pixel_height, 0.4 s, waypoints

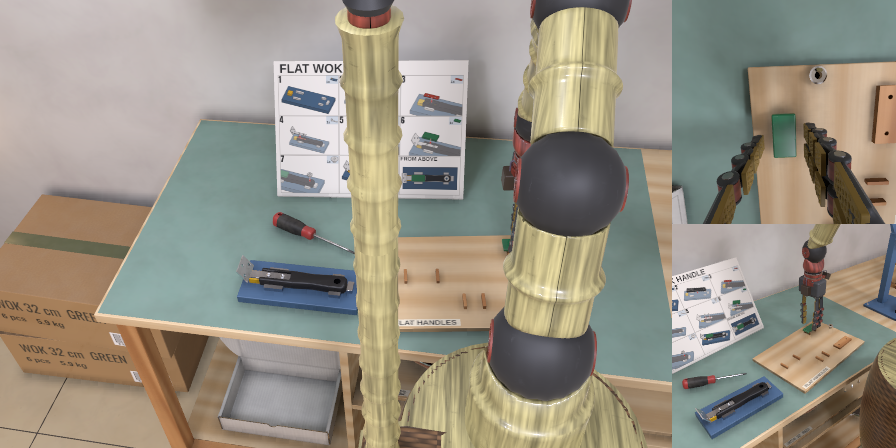R 303 1016 994, 0 100 0, -3 0 -100, 48. Camera 1080, -4 70 72, 100 6 0

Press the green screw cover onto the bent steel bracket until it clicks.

R517238047500500500500
